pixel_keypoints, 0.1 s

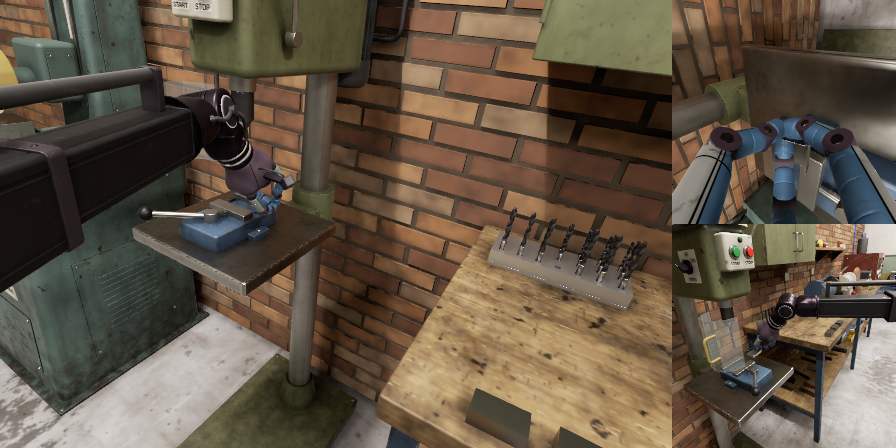R -128 -42 771, 24 47 85, -82 56 -8, 0, tips 0 -6 145, 5 3 146, -7 4 147. Camera 436, 10 -89 -45

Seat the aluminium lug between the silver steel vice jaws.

R398403551433448545412468541t500523484i471484473m532481472
